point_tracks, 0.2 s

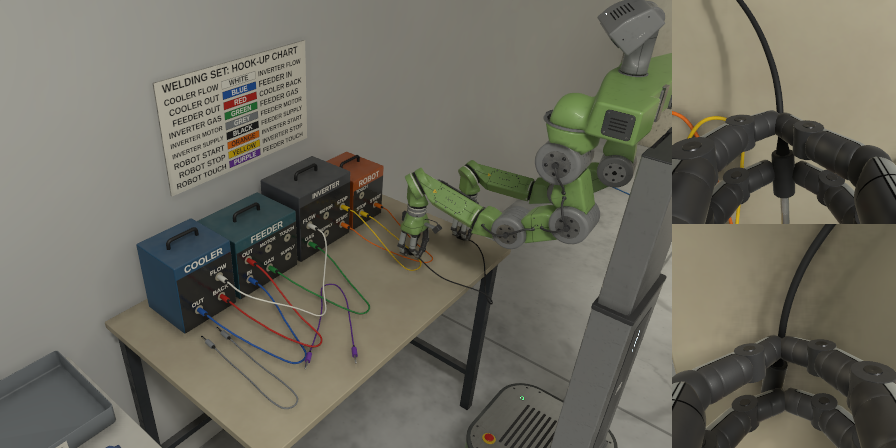R 464 41 2184, -1 85 53, -67 39 -63, 0, tips 19 -6 146, 18 4 145, -18 5 142, -18 -5 142. L 247 91 1920, 0 84 54, -67 39 -63, 0, tips 18 0 145, 18 -9 148, -18 -12 146, -18 13 146. Base. Camera 1227, 1 -85 -53
0: (466.1, 205.9, 2.121)
1: (463.6, 233.2, 2.191)
2: (460.6, 235.4, 2.178)
3: (0.019, -0.006, 0.146)
4: (0.018, 0.004, 0.145)
5: (-0.018, 0.005, 0.142)
6: (-0.018, -0.005, 0.142)
10: (414.9, 219.6, 1.856)
11: (410.2, 252.6, 1.914)
12: (413.9, 250.0, 1.927)
13: (0.018, 0.000, 0.145)
14: (0.018, -0.009, 0.148)
15: (-0.018, -0.012, 0.146)
16: (-0.018, 0.013, 0.146)
base: (0.000, 0.000, 0.000)

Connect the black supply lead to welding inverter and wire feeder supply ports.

0: (466.3, 205.8, 2.121)
1: (465.2, 231.9, 2.197)
2: (459.2, 236.4, 2.171)
3: (0.018, -0.022, 0.146)
4: (0.018, 0.021, 0.147)
5: (-0.018, 0.021, 0.147)
6: (-0.018, -0.021, 0.147)
10: (414.9, 219.6, 1.856)
11: (410.2, 252.6, 1.914)
12: (413.9, 249.9, 1.926)
13: (0.018, -0.026, 0.127)
14: (0.018, 0.033, 0.117)
15: (-0.018, 0.027, 0.120)
16: (-0.018, -0.026, 0.120)
